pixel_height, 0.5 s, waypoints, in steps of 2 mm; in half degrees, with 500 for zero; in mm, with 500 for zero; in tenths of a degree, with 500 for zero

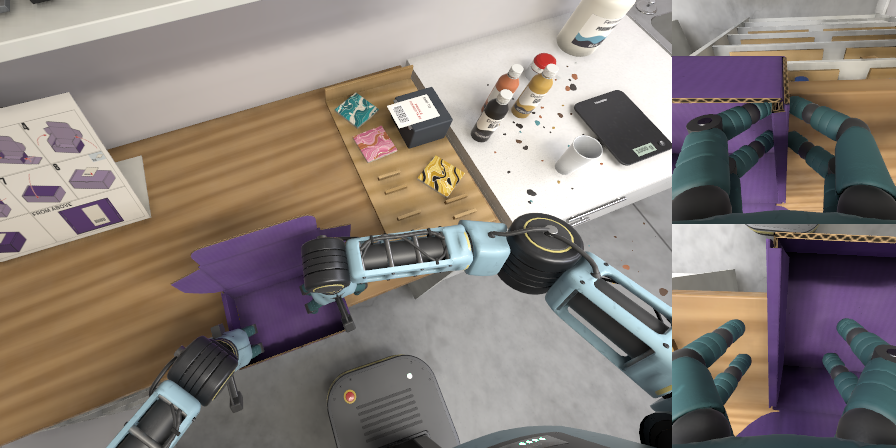R 4 678 134, 7 100 3, -92 8 -38, 79, tips 18 -41 131, 19 54 131, -19 46 132, -19 -40 131. L -193 700 32, -8 98 19, -94 -2 -33, 7, tips 19 9 128, 19 -14 128, -19 -13 129, -19 8 128. Base. Camera 1638, 1 92 39, 100 -1 0

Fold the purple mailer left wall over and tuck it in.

R311277507496501528472t500509500i500482501m500488499r500508500 L253332468500498500499t500500500i500501500m500501500r500495498 B500500500
